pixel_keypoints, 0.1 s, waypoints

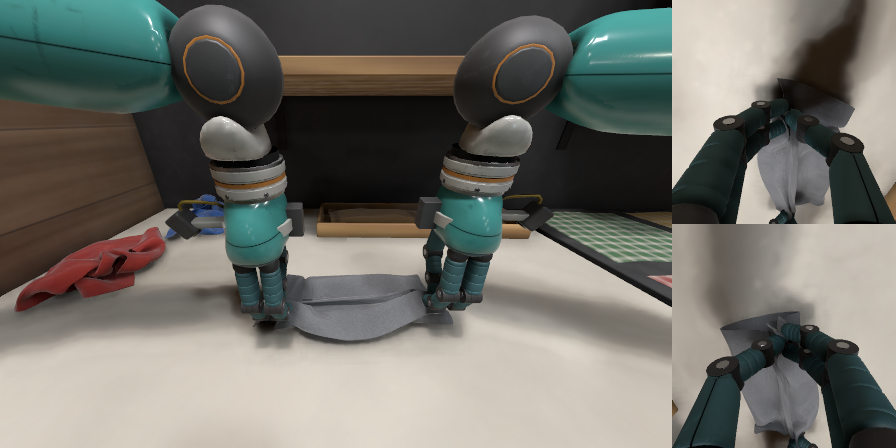R 132 90 291, 0 87 50, 0 50 -87, 0, tips 0 -7 146, 12 5 146, -12 4 147. L -74 97 277, 0 86 50, -1 -50 86, 0, tips 0 10 146, 12 -4 148, -12 -4 146. Base. Head 0 25. Camera 245, 0 -91 -42

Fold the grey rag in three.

R625480510595591517603613504t500526484i500480490m500480489 L423490506442606507438625508t500472483i500523487m500519490 B500500500 E500503
